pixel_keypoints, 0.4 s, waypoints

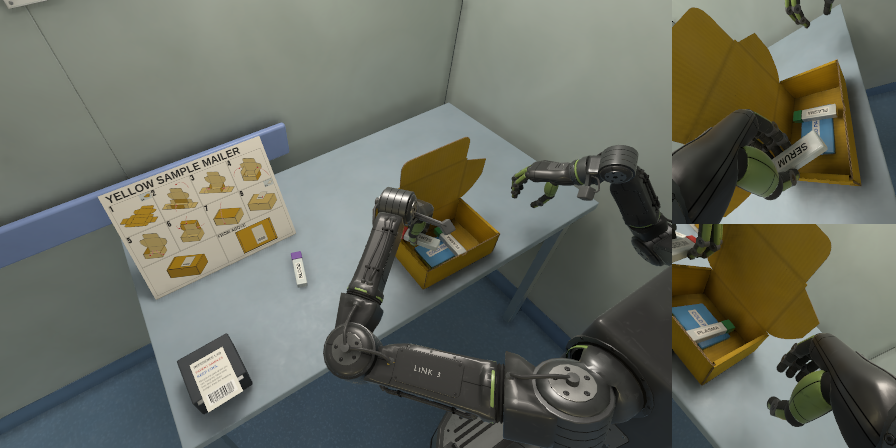R 492 -67 1031, -10 57 82, -76 -57 30, 35, tips 15 22 124, 21 71 126, 4 72 126, -12 72 122, -27 74 109. L 201 29 982, 6 66 75, -54 65 -53, 22, tips 16 -28 124, 21 -65 126, 4 -65 125, -12 -64 122, -27 -61 109. Base. Camera 1687, -5 -66 -75

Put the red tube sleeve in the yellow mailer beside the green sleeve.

R712413500696468501679452499t500500500i500501500m500499500l499500500 L606450528595504533604497519t501473490i499518494m500507497r500503499l500499500 B500500500
